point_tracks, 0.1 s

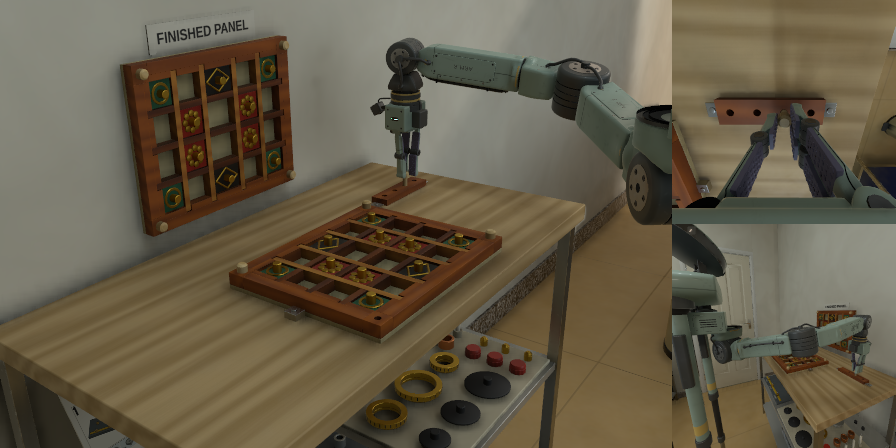R 152 -123 1601, 3 92 38, 61 -32 72, 16. Base. Camera 548, -3 -93 -38
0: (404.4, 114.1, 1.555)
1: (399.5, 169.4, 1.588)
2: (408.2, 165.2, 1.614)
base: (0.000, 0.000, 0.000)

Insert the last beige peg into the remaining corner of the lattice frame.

0: (403.8, 100.4, 1.538)
1: (400.8, 155.7, 1.577)
2: (405.8, 153.5, 1.591)
